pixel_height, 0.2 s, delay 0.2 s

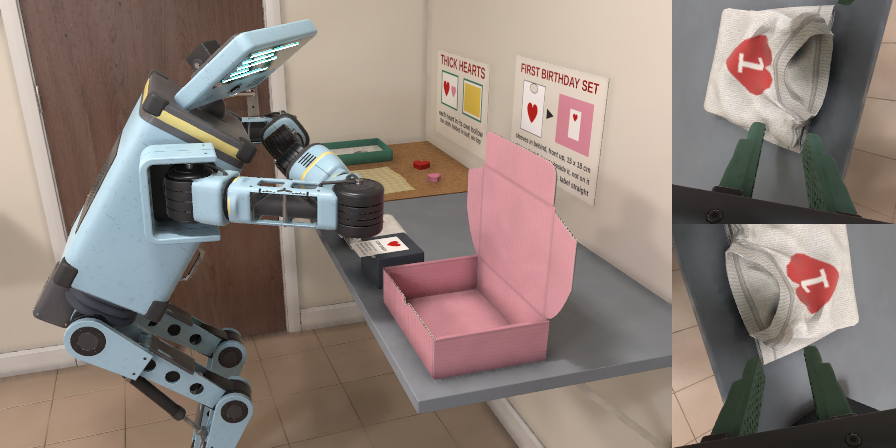R -1 592 1488, 51 81 28, 80 -57 19, 33. L -30 594 1607, 59 80 -13, -80 56 -19, 32. Base. Camera 672, -1 37 93, 100 4 0

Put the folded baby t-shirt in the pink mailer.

R351206115494500526504 L337190110494500526506
